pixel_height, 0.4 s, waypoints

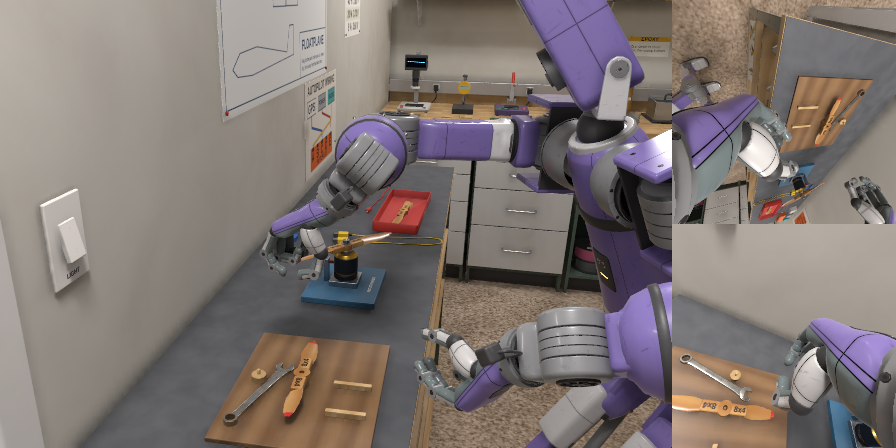R -64 417 876, -5 100 -6, -91 -2 41, 9, tips 18 30 106, 17 65 108, 6 43 74, -10 40 66. L 123 432 692, -54 0 84, 1 -100 0, 30, tips 15 -24 125, 24 -69 126, 6 -69 125, -10 -40 66. Base. Camera 583, 0 35 94, 100 -1 0

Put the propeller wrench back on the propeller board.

R324231215506482496501i500500500m500500500r500500500 L427351150500500500501t500500500r500500500 B500500500
